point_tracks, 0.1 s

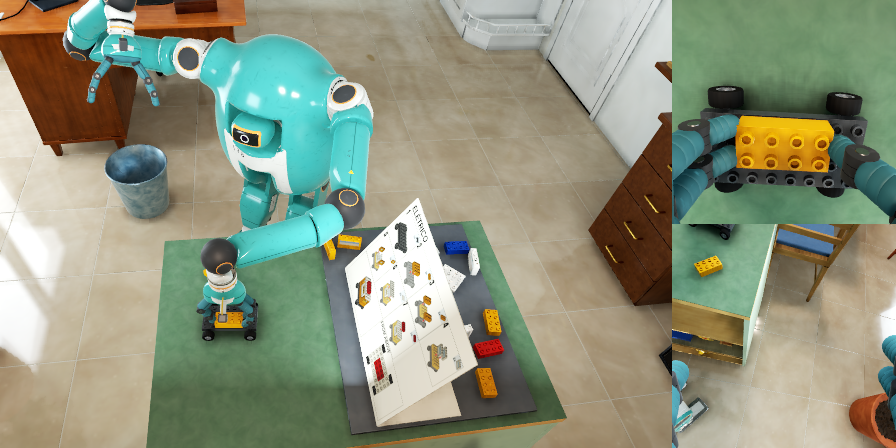R -522 -310 1243, -2 99 16, -88 6 -47, 126, tips 0 -75 146, 12 74 147, -12 74 147. L -251 220 1180, -8 67 74, -100 -1 -9, 57, tips 0 37 145, 12 -37 146, -12 -37 146. Base. Camera 1964, 8 -66 -75
0: (120.8, 46.5, 1.224)
1: (154.1, 99.0, 1.277)
2: (90.1, 95.4, 1.209)
3: (0.000, -0.075, 0.146)
4: (0.012, 0.074, 0.147)
5: (-0.012, 0.074, 0.147)
10: (223.1, 287.9, 1.091)
11: (210.9, 317.3, 1.177)
12: (244.4, 317.2, 1.184)
13: (0.000, 0.037, 0.145)
14: (0.012, -0.037, 0.146)
15: (-0.012, -0.037, 0.146)
base: (0.000, 0.000, 0.000)

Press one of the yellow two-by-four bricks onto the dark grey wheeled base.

0: (120.7, 46.7, 1.224)
1: (154.1, 99.2, 1.277)
2: (90.0, 95.7, 1.209)
10: (223.4, 290.3, 1.098)
11: (214.5, 319.3, 1.184)
12: (241.5, 319.1, 1.190)
13: (0.000, 0.007, 0.137)
14: (0.012, -0.012, 0.141)
15: (-0.012, -0.013, 0.141)
